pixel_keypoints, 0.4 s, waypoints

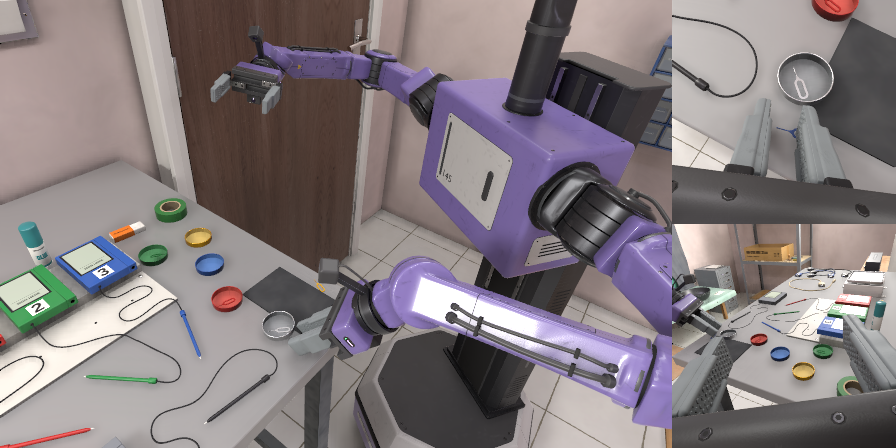R -189 -248 862, -19 63 -75, -97 -24 5, 94. L -47 166 640, -72 41 55, 31 -53 79, 24. Camera 534, 5 -80 -59

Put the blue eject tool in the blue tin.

R424279500 L532617527469660488468692491
